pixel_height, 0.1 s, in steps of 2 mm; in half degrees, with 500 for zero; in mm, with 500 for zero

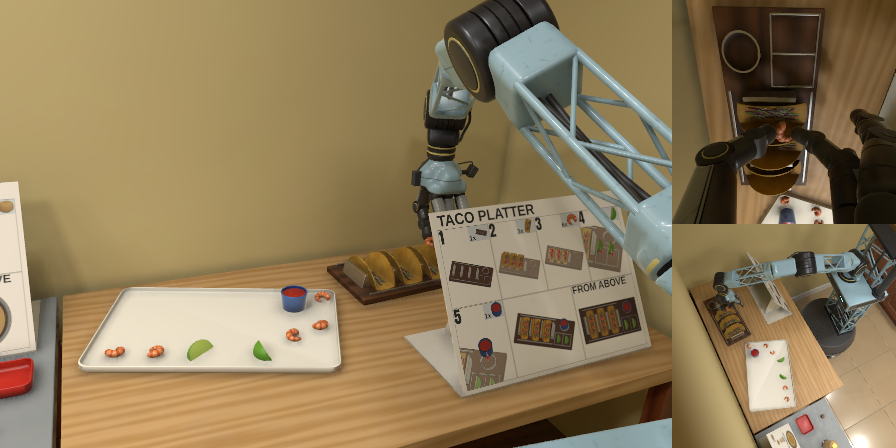R 235 496 1217, 0 100 0, 42 0 -91, 18, tips 0 -22 175, 30 95 176, 0 19 177, -30 95 176. Camera 1461, 1 37 93, 100 -4 0

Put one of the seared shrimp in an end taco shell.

R432235479500499500485t500503499i500500500m500493497
